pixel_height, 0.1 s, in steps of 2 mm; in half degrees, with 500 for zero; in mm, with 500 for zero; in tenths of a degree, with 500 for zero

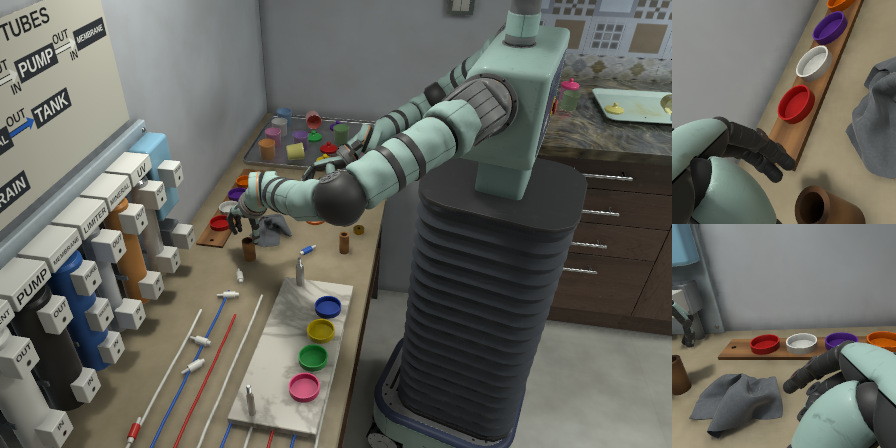R -55 776 1220, -27 62 -74, -94 0 35, 47, tips 13 -2 104, 13 80 105, 5 37 62. L -219 793 1048, 0 100 0, 76 0 -65, 52, tips 13 -7 105, 20 -72 105, 6 -72 105. Base. Camera 1727, 0 59 81, 100 0 0

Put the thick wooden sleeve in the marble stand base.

R314190475500500500501t500500500i500501500m500500500 L245234466500500500499t500499500i500501500m500501500
